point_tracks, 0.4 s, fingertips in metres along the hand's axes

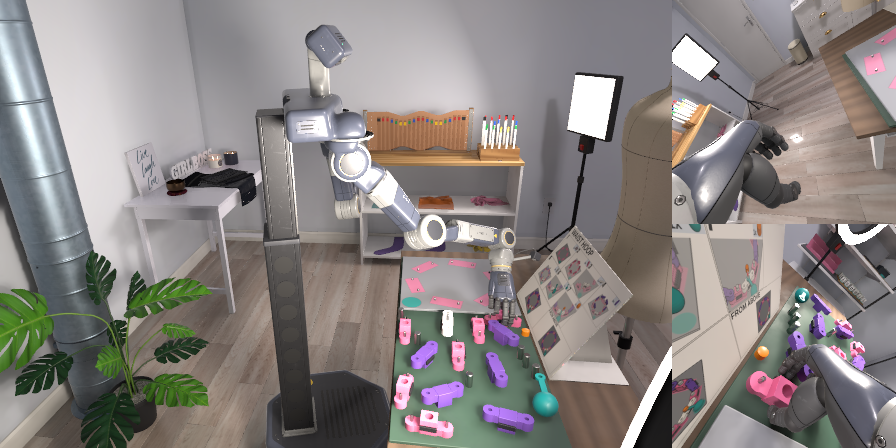R 516 283 1388, 4 92 38, -18 38 -91, 48, tips 15 15 124, 24 78 125, 6 79 125, -10 40 66, -22 39 60. L 185 -128 1968, 4 92 38, -98 12 -17, 49, tips 15 -15 124, 21 -79 125, 4 -79 125, -12 -79 122, -28 -81 109. Base. Camera 849, -4 -92 -38
0: (507.8, 281.2, 1.343)
1: (502.1, 309.5, 1.419)
2: (505.5, 322.0, 1.357)
3 thumb: (0.015, 0.015, 0.124)
4 index: (0.024, 0.078, 0.125)
5 middle: (0.006, 0.079, 0.125)
6 ring: (-0.010, 0.040, 0.066)
7 little: (-0.022, 0.039, 0.060)
10: (377.4, 166.6, 1.922)
11: (370.0, 194.3, 1.962)
12: (385.2, 192.7, 1.974)
13 thumb: (0.015, -0.015, 0.124)
14 index: (0.021, -0.079, 0.125)
15 middle: (0.004, -0.079, 0.125)
16 ring: (-0.012, -0.079, 0.122)
17 little: (-0.028, -0.081, 0.109)
base: (0.000, 0.000, 0.000)

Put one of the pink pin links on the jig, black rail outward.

0: (507.7, 282.1, 1.344)
1: (502.3, 311.7, 1.413)
2: (504.9, 321.3, 1.366)
3 thumb: (0.015, 0.023, 0.124)
4 index: (0.024, 0.069, 0.125)
5 middle: (0.006, 0.070, 0.125)
7 little: (-0.021, 0.039, 0.060)
10: (377.4, 166.6, 1.923)
11: (370.0, 194.3, 1.962)
12: (385.2, 192.7, 1.974)
14 index: (0.021, -0.079, 0.126)
15 middle: (0.004, -0.078, 0.125)
17 little: (-0.027, -0.081, 0.109)
